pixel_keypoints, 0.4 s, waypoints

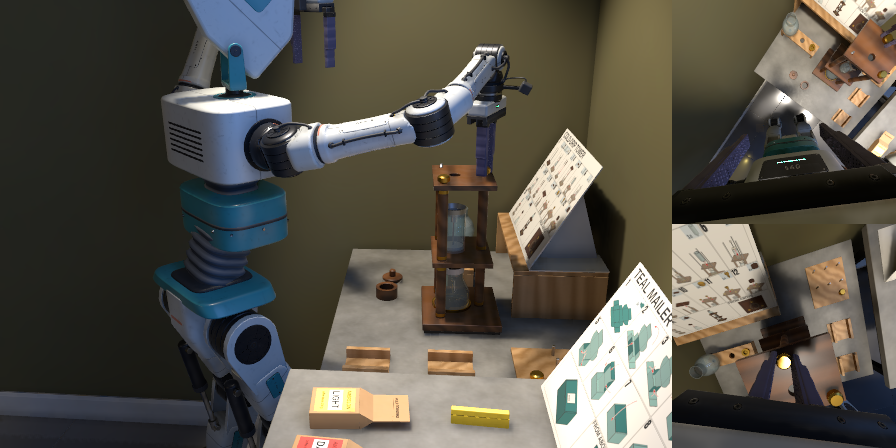R 352 -130 1636, 3 94 35, -53 31 -79, 27. L -57 -412 1736, 3 94 34, 61 25 -75, 128. Base. Camera 1555, -3 -94 -34

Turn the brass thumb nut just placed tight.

R649342500652415493640418506 L474181500 B500500500
